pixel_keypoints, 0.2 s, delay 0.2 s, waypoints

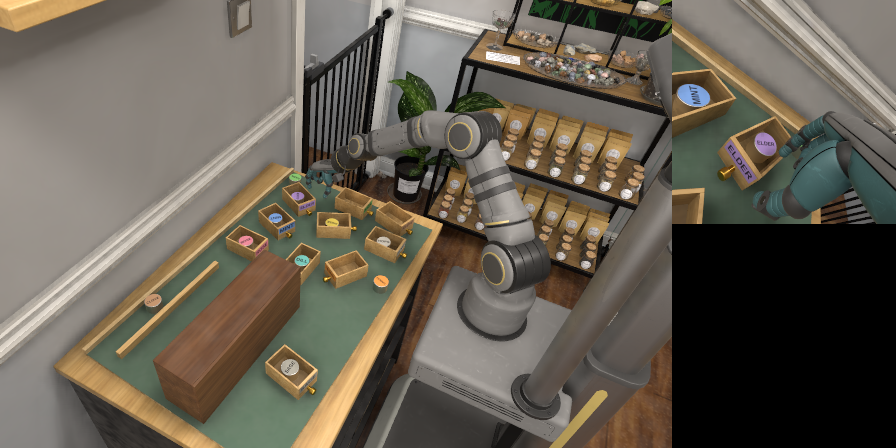R -51 -95 1361, -16 75 64, -77 -50 39, 28, tips 13 11 104, 13 67 105, 5 37 62. Base. Camera 939, 7 -73 -68

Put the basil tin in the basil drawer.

R474367551469428544459411550t500499500i500501500m500500500 B500500500
